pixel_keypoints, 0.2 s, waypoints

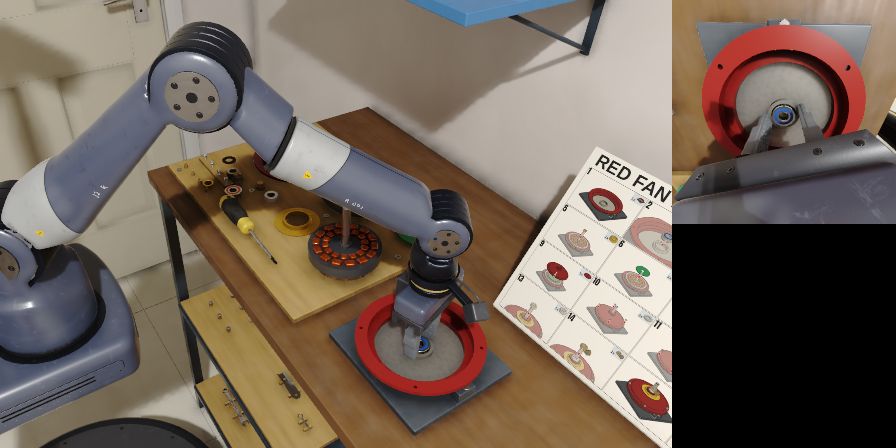R 126 174 884, -4 78 63, -62 47 -62, 40. Base. Camera 715, 3 -78 -62

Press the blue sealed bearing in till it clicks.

R594583497595650499571688495 B500500500
